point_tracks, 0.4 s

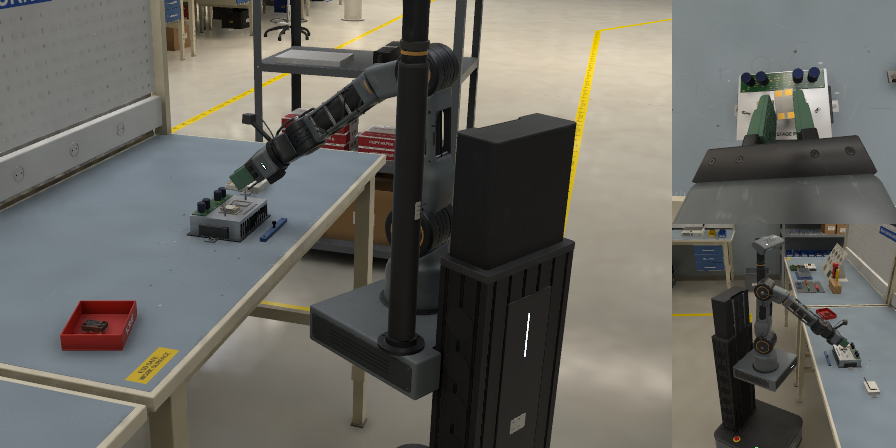R -214 -103 1920, -79 47 39, 22 -38 90, 24. Base. Camera 700, 1 -94 -35
0: (280.7, 150.4, 1.873)
1: (236.6, 180.3, 1.900)
2: (242.9, 173.9, 1.940)
base: (0.000, 0.000, 0.000)

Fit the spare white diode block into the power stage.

0: (280.1, 158.0, 1.890)
1: (241.0, 187.4, 1.935)
2: (244.5, 184.7, 1.953)
